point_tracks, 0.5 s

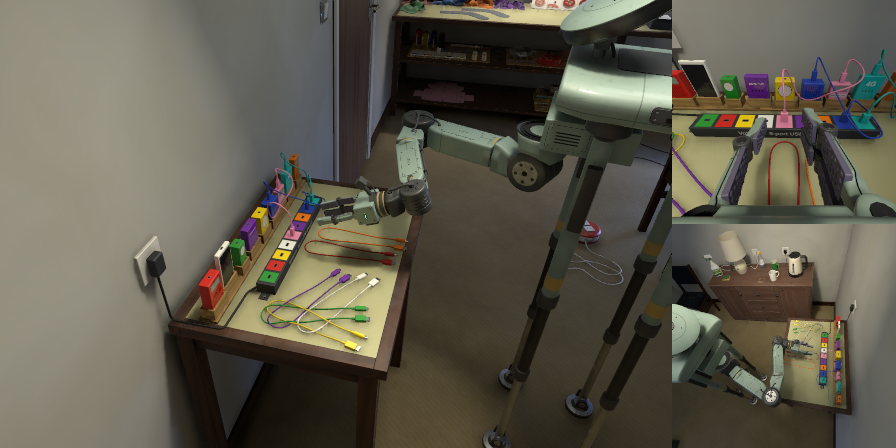R -25 -24 1325, -90 17 40, 25 -57 79, 44. Base. Camera 872, 0 -81 -58
0: (367.6, 205.8, 1.277)
1: (322.4, 220.8, 1.300)
2: (328.7, 207.4, 1.350)
base: (0.000, 0.000, 0.000)

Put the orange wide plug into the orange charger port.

0: (378.6, 190.7, 1.255)
1: (342.0, 220.2, 1.296)
2: (347.5, 206.8, 1.346)
